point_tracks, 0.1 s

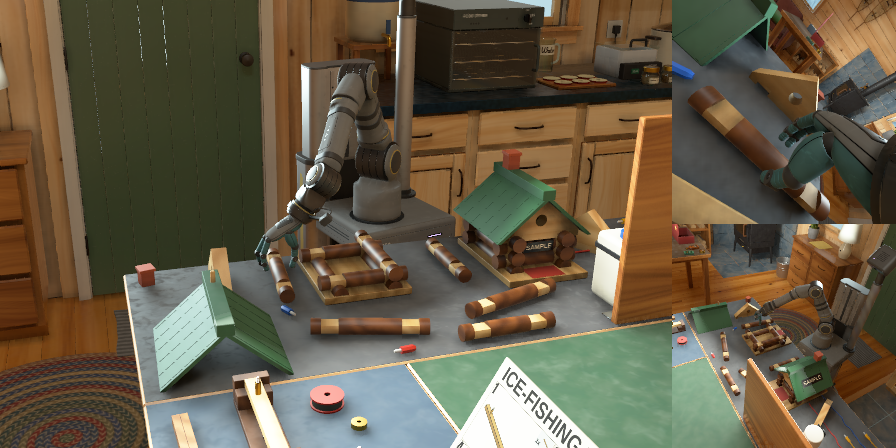R -129 92 1823, 0 94 35, -98 7 -19, 47, tips 13 10 104, 18 69 105, 3 69 105. Base. Camera 1573, 0 -94 -35
0: (276.9, 213.6, 1.780)
1: (292.8, 262.2, 1.829)
2: (263.5, 264.6, 1.816)
3: (0.013, 0.010, 0.104)
4: (0.018, 0.069, 0.105)
5: (0.003, 0.069, 0.105)
base: (0.000, 0.000, 0.000)

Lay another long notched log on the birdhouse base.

0: (277.0, 222.0, 1.788)
1: (292.9, 270.2, 1.836)
2: (263.5, 272.6, 1.823)
3: (0.013, 0.009, 0.104)
4: (0.018, 0.070, 0.105)
